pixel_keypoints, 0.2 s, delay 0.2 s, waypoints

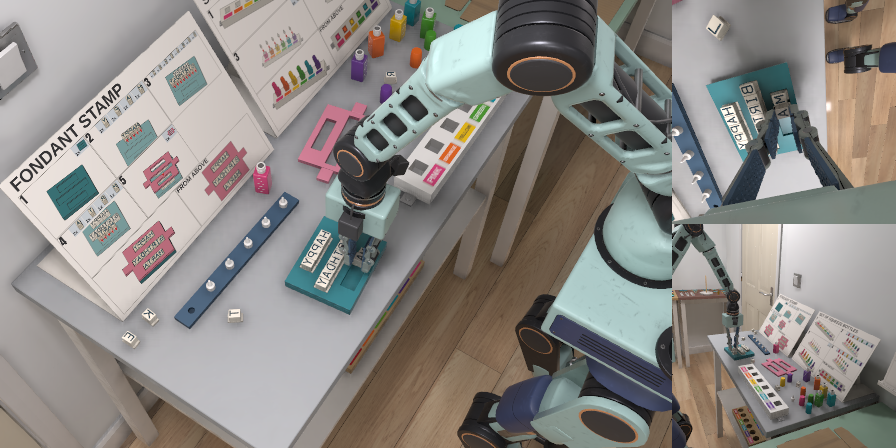R 37 53 1277, -1 55 84, 90 37 -23, 18. Base. Camera 1156, 0 -54 -84

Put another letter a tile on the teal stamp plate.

R526486503513541502531553503 B499500500
